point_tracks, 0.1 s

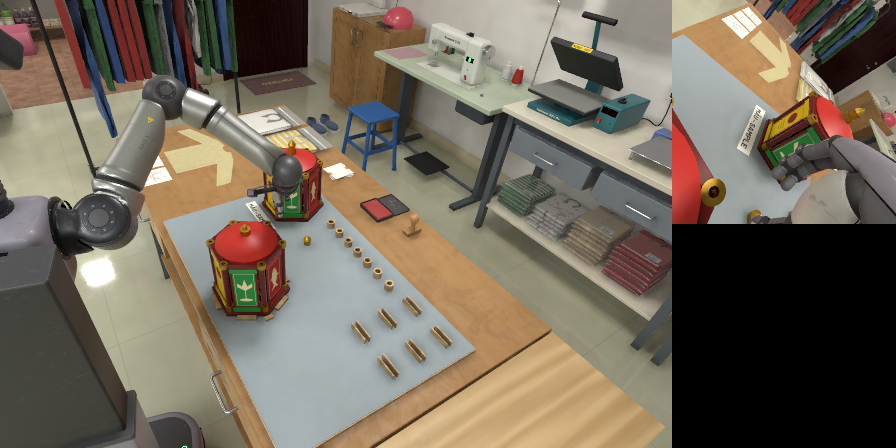R -152 -41 1166, -4 78 62, -22 -62 76, 34, tips 13 16 105, 20 63 105, 5 63 105, -8 34 55. Base. Camera 931, 5 -77 -63
0: (276.7, 169.4, 1.091)
1: (279.7, 213.8, 1.146)
2: (277.3, 201.9, 1.187)
3: (0.013, 0.016, 0.105)
4: (0.020, 0.063, 0.105)
5: (0.005, 0.063, 0.105)
6: (-0.008, 0.034, 0.055)
base: (0.000, 0.000, 0.000)

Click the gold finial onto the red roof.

0: (293.9, 178.2, 1.170)
1: (295.8, 219.1, 1.226)
2: (293.2, 207.6, 1.266)
3: (0.012, 0.016, 0.104)
6: (-0.008, 0.034, 0.056)
